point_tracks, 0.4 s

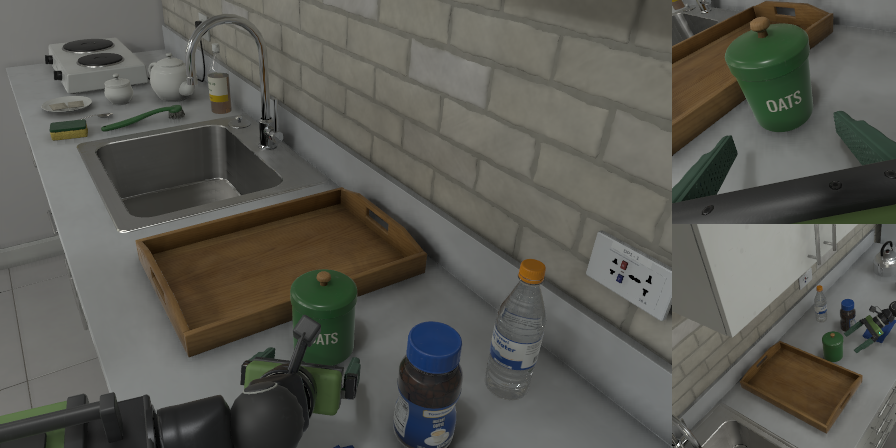R -34 194 803, 13 1 99, 99 9 -13, 110. Camera 636, 1 -86 -51
0: (293.3, 384.3, 0.684)
1: (265.3, 356.2, 0.812)
2: (356.5, 367.3, 0.795)

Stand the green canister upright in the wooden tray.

0: (300.2, 362.4, 0.717)
1: (272.2, 338.7, 0.844)
2: (359.9, 349.1, 0.828)
